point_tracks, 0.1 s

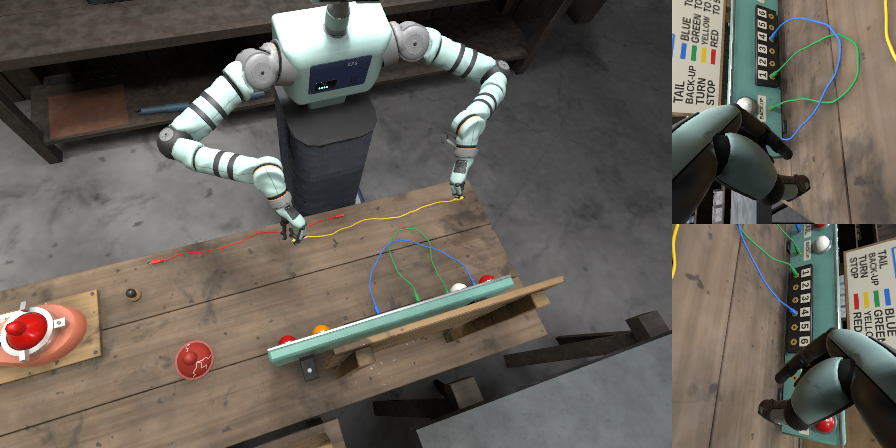R -127 43 1055, -27 75 60, 89 43 -14, 12, tips 12 22 104, 13 56 105, 5 37 62. L 382 -100 1160, 36 58 73, 44 -80 41, 11, tips 13 -22 105, 12 -57 105, 6 -36 62. Base. Camera 1128, 8 -42 -91
0: (298.5, 204.7, 0.983)
1: (284.6, 235.7, 1.058)
2: (294.6, 240.6, 1.053)
3: (0.012, 0.022, 0.104)
4: (0.013, 0.056, 0.105)
5: (0.005, 0.037, 0.062)
10: (454.2, 163.6, 1.072)
11: (460.6, 186.8, 1.166)
12: (457.4, 194.6, 1.153)
13: (0.013, -0.022, 0.105)
14: (0.012, -0.057, 0.105)
15: (0.006, -0.036, 0.062)
base: (0.000, 0.000, 0.000)

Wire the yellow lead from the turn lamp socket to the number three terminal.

0: (299.8, 206.5, 0.983)
1: (285.8, 237.3, 1.058)
2: (295.7, 242.2, 1.054)
4: (0.013, 0.057, 0.106)
10: (455.2, 165.5, 1.073)
11: (461.3, 188.4, 1.168)
12: (458.1, 196.2, 1.155)
14: (0.012, -0.056, 0.105)
15: (0.005, -0.036, 0.061)
base: (-0.012, -0.003, 0.000)
